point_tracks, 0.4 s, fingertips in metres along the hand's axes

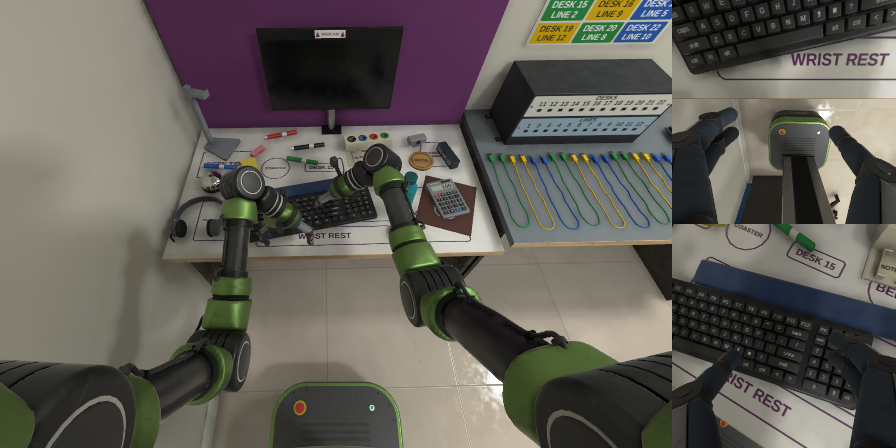R -8 -90 949, -28 12 95, 82 -48 31, 96, tips 0 -57 146, 12 56 147, -12 56 147. L -130 42 846, 0 54 84, 100 6 -3, 100, tips 0 59 146, 12 -58 146, -12 -58 146. Base. Head 0 57. Camera 1597, 0 -54 -84
0: (344.7, 184.4, 0.835)
1: (316.6, 202.4, 0.932)
2: (347.9, 185.4, 0.967)
3 thumb: (0.000, -0.057, 0.146)
4 index: (0.012, 0.056, 0.147)
5 middle: (-0.012, 0.056, 0.147)
10: (281.1, 213.6, 0.745)
11: (309.4, 239.7, 0.844)
12: (265.7, 237.1, 0.848)
13 thumb: (0.000, 0.059, 0.146)
14 index: (0.012, -0.058, 0.146)
15 middle: (-0.012, -0.058, 0.146)
base: (0.000, 0.000, 0.000)
head: (0.000, 0.996)

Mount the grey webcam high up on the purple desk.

0: (344.7, 184.3, 0.837)
1: (316.5, 202.3, 0.933)
2: (347.8, 185.3, 0.969)
3 thumb: (0.000, -0.057, 0.145)
4 index: (0.012, 0.056, 0.146)
5 middle: (-0.012, 0.056, 0.146)
10: (281.1, 213.0, 0.746)
11: (309.4, 239.2, 0.845)
12: (265.7, 236.6, 0.849)
base: (0.039, -0.006, -0.037)
head: (0.001, 0.996)
